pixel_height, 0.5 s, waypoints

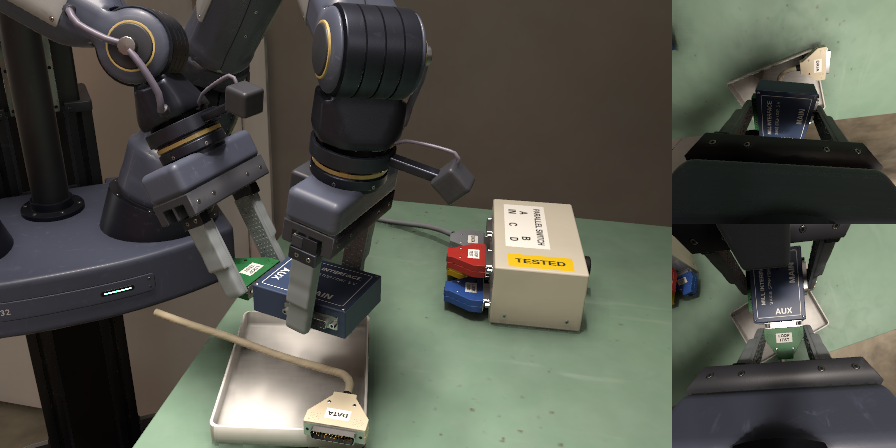R -79 334 596, 41 88 -23, -49 0 -87, 54. L -8 339 562, -15 99 9, -49 0 -87, 84. Camera 460, 0 43 90, 100 0 0

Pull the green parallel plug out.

R245267126502494503490 L335293122498500498490
